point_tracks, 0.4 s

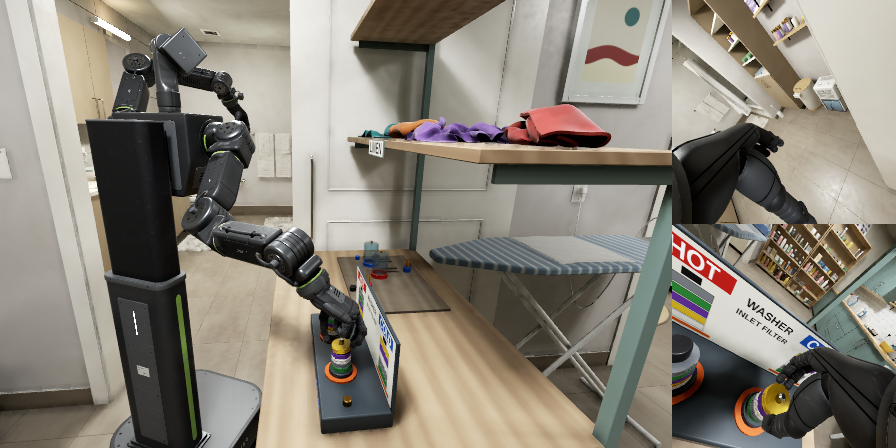R 10 222 626, -2 96 27, 99 6 -13, 39, tips 12 11 105, 21 63 106, 5 63 106, -8 35 48, -18 35 43. L -406 -400 1392, -3 96 27, -31 25 -92, 81, tips 13 10 103, 18 -89 104, 3 -90 105, -11 -90 102, -24 -88 86. Base. Camera 493, 2 -96 -27
0: (342.1, 280.9, 0.594)
1: (325.3, 336.0, 0.630)
2: (355.4, 339.3, 0.622)
3: (0.012, 0.011, 0.105)
4: (0.021, 0.063, 0.106)
5: (0.005, 0.063, 0.106)
6: (-0.008, 0.035, 0.048)
7: (-0.018, 0.035, 0.043)
10: (239.2, 100.2, 1.360)
11: (233.8, 129.8, 1.346)
12: (247.2, 130.1, 1.438)
13: (0.013, 0.010, 0.103)
14: (0.018, -0.089, 0.104)
15: (0.003, -0.090, 0.105)
16: (-0.011, -0.090, 0.102)
17: (-0.024, -0.088, 0.086)
base: (0.000, 0.000, 0.000)

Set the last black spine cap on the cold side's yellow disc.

0: (330.2, 250.1, 0.656)
1: (311.1, 303.7, 0.684)
2: (346.8, 302.3, 0.694)
3: (0.012, 0.004, 0.105)
4: (0.021, 0.073, 0.106)
5: (0.005, 0.073, 0.105)
6: (-0.008, 0.033, 0.054)
7: (-0.018, 0.034, 0.049)
10: (239.0, 100.2, 1.360)
11: (233.6, 129.8, 1.346)
12: (247.0, 130.1, 1.439)
